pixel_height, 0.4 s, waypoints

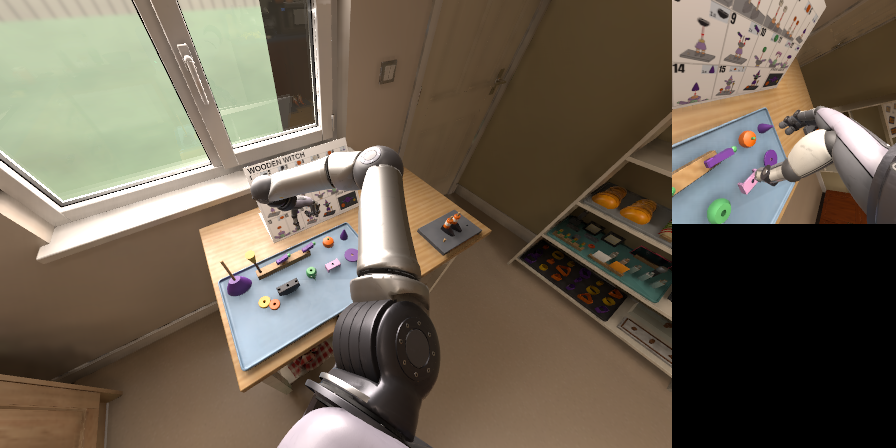R -96 539 492, 14 98 -13, 67 0 74, 63, tips 13 1 105, 20 76 106, 5 77 105, -8 34 55. Base. Head -61 49. Camera 720, 0 75 66, 100 0 0

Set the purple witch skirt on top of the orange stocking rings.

R273232189488447479499t500500500i500500500m500500500r500500500 B500500500 E501500
